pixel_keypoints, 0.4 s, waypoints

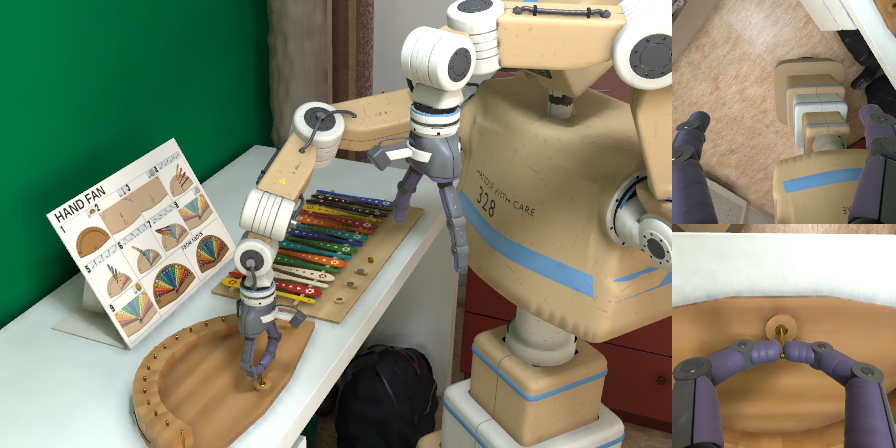R -132 260 1471, 0 91 41, -43 37 -82, 0, tips 0 -10 129, 0 6 130. L 120 16 1080, 0 89 46, -44 -41 80, 126, tips 0 75 146, 0 -74 147. Base. Camera 1678, 0 -89 -46

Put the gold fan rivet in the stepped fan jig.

R422630500429712502421724499t500495500i500505500 L595389500
